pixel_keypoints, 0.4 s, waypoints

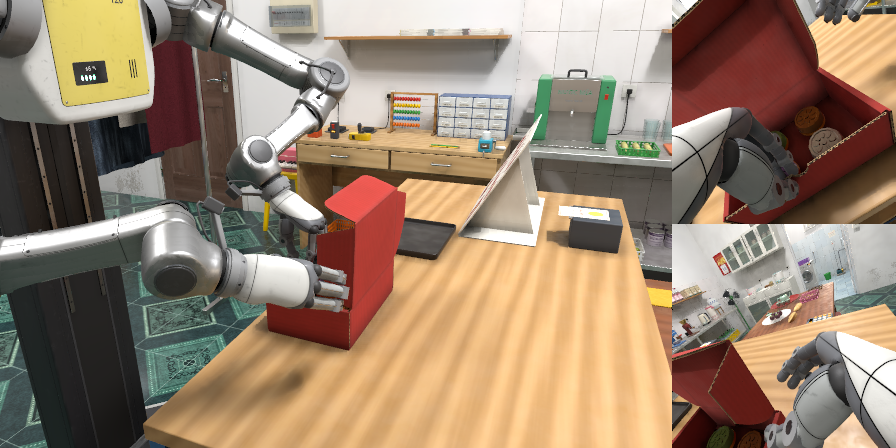R -30 89 798, 35 21 91, 92 13 -38, 52, tips 13 17 134, 25 86 135, 6 86 135, -11 86 131. L -65 81 1035, 2 93 35, -92 -12 38, 3, tips 17 -38 134, 25 -57 135, 6 -58 135, -12 -58 131. Base. Camera 1366, -1 -94 -35

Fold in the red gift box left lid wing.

R396519537415569515444577525t501507500i500491500m500492500r500487500 L482423529470509520495513510t497516500i500480500m500481500r501484500 B500500500
